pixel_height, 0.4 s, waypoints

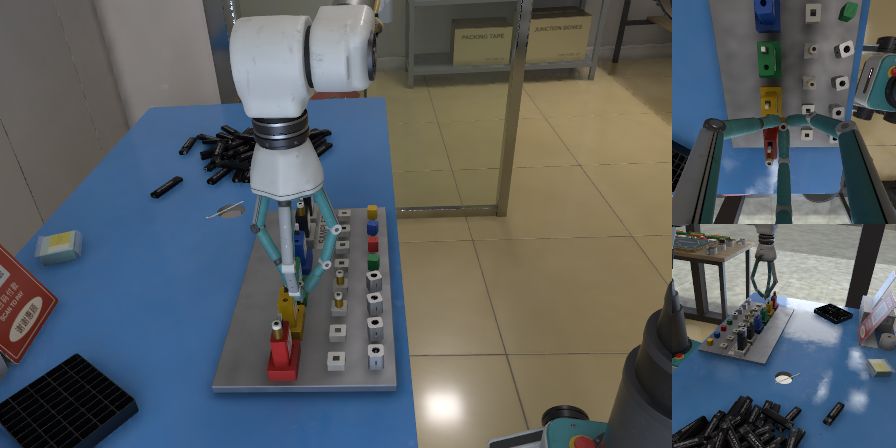R -73 440 547, 0 100 -1, 84 0 -55, 8, tips 0 -11 199, 8 5 199, -9 5 199. Base. Camera 538, -3 54 84, 100 6 0

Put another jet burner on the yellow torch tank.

R281280104500500500492t500505499i492495497m509495497 B500500500
